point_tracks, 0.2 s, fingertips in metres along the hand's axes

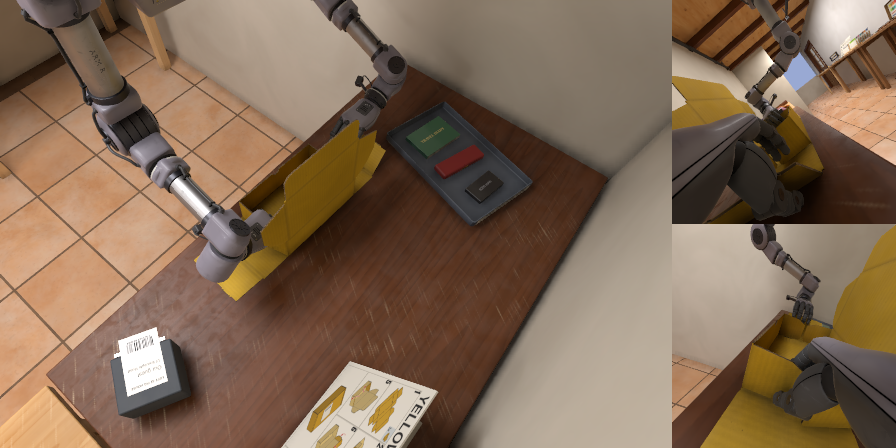R -198 8 1071, -14 9 99, 71 -68 16, 0, tips 16 43 124, 21 56 125, 5 56 126, -11 55 121, -29 51 110. L 13 -222 1195, -36 75 55, 53 -33 78, 50, tips 15 -14 124, 23 -79 125, 5 -79 126, -14 -79 122, -35 -79 109. Base. Camera 1769, 5 -48 -87
0: (253.3, 221.3, 0.953)
1: (252.8, 228.8, 1.069)
2: (258.7, 223.3, 1.073)
3 thumb: (0.016, 0.043, 0.124)
4 index: (0.021, 0.056, 0.125)
5 middle: (0.005, 0.056, 0.126)
6 ring: (-0.011, 0.055, 0.121)
7 little: (-0.029, 0.051, 0.110)
10: (356.3, 104.1, 1.129)
11: (346.0, 140.9, 1.222)
12: (333.0, 145.5, 1.168)
13 thumb: (0.015, -0.014, 0.124)
14 index: (0.023, -0.079, 0.125)
15 middle: (0.005, -0.079, 0.126)
16 ring: (-0.014, -0.079, 0.122)
17 little: (-0.035, -0.079, 0.109)
base: (0.000, 0.000, 0.000)

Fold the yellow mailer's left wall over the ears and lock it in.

0: (254.0, 223.3, 0.963)
1: (252.4, 229.8, 1.079)
2: (258.3, 224.4, 1.082)
3 thumb: (0.016, 0.052, 0.120)
4 index: (0.020, 0.048, 0.123)
5 middle: (0.005, 0.051, 0.124)
6 ring: (-0.012, 0.054, 0.121)
7 little: (-0.029, 0.050, 0.110)
10: (353.4, 98.3, 1.094)
11: (343.2, 136.8, 1.190)
12: (327.9, 141.2, 1.126)
13 thumb: (0.015, -0.007, 0.124)
14 index: (0.024, -0.081, 0.125)
15 middle: (0.005, -0.081, 0.125)
16 ring: (-0.014, -0.082, 0.122)
17 little: (-0.035, -0.083, 0.109)
